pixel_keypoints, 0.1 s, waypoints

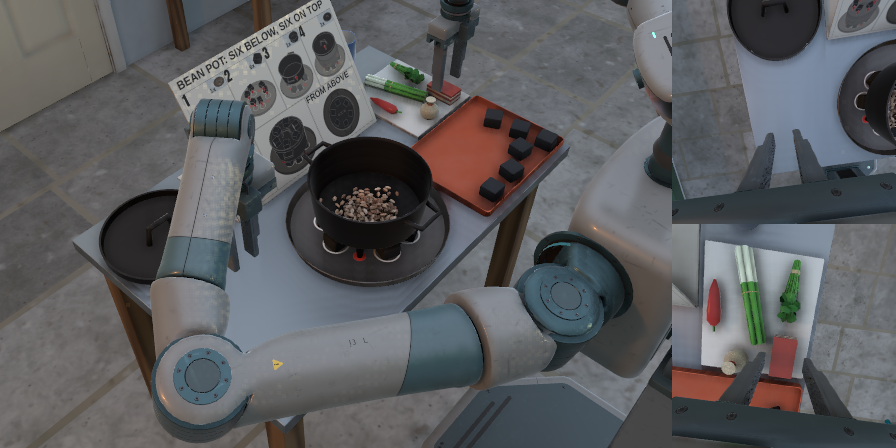R 252 -332 1631, 0 68 74, 67 -55 50, 61. L -147 48 1114, 0 67 74, 67 -55 50, 29. Base. Camera 1040, 0 -67 -74

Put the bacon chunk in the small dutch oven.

R613233515597311514618287514 L398465500 B500500500
